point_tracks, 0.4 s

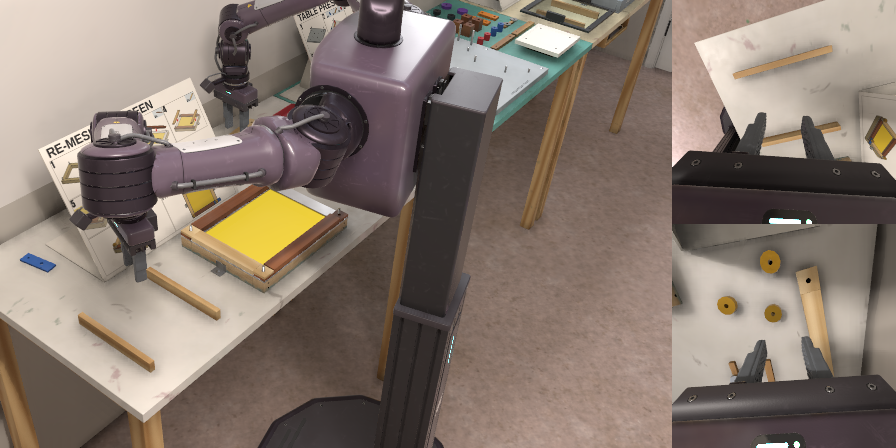R -254 -248 2014, -6 80 60, -77 -42 48, 42. L -368 78 1444, -7 79 60, -55 -53 64, 42. Base. Camera 1131, 7 -79 -61
0: (234.5, 83.4, 1.942)
1: (244.0, 130.2, 1.999)
2: (226.8, 121.4, 2.029)
10: (128.0, 213.1, 1.372)
11: (127.4, 256.2, 1.464)
12: (140.7, 275.5, 1.424)
base: (0.000, 0.000, 0.000)

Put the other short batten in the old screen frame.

0: (218.4, 78.9, 1.968)
1: (229.3, 124.4, 2.029)
2: (209.8, 117.2, 2.052)
10: (127.6, 213.4, 1.371)
11: (127.1, 256.4, 1.464)
12: (140.4, 275.7, 1.424)
